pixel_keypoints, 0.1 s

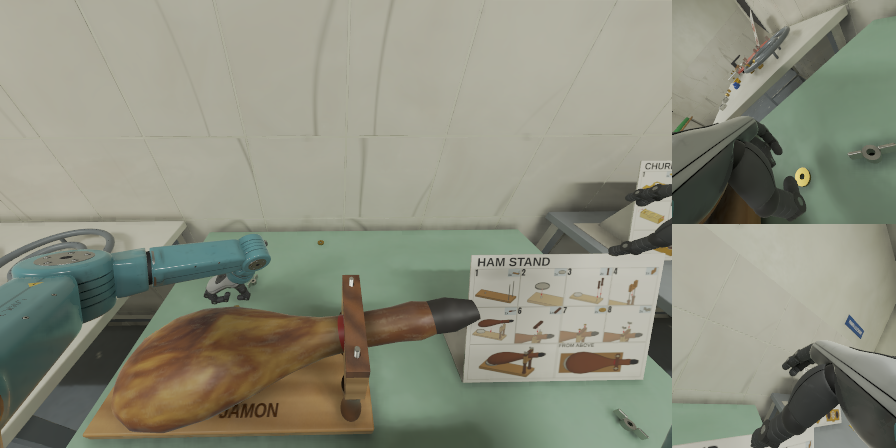R 487 -1 381, 4 23 97, 54 -82 17, 90, tips 15 -6 124, 21 99 125, 4 99 125. L -299 221 656, 0 80 60, 99 -7 9, 23, tips 17 -21 106, 17 -73 107, 6 -44 74. Base. Head 14 37. Camera 615, 0 -80 -60

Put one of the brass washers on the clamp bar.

R888462501t500500500i500500500m500500500 L386583527407622525389624524t500500500i500500500m500500500 B500500500 E499500
